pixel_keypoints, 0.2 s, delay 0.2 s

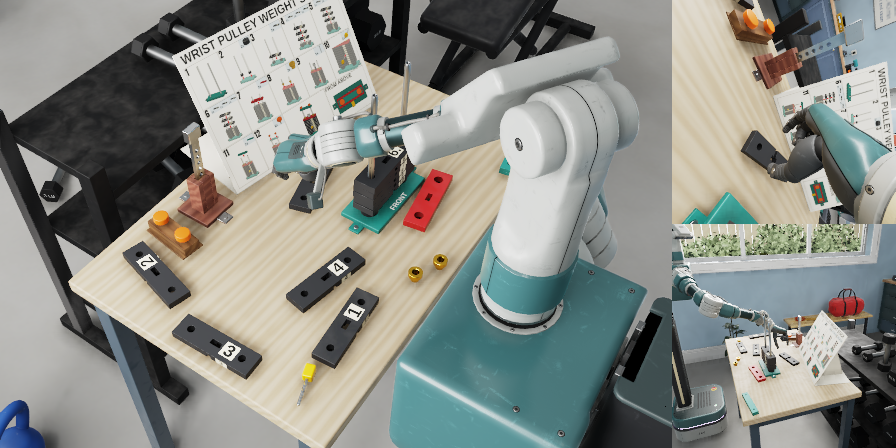R -67 -86 1460, 14 31 94, -95 -24 22, 37, tips 15 11 125, 15 82 126, 6 43 75, -10 40 66, -21 39 60. Base. Camera 1108, 0 -67 -75

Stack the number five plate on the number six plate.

R452412513479451512450440512t500500500i500500500m499500500r500501500l500501500
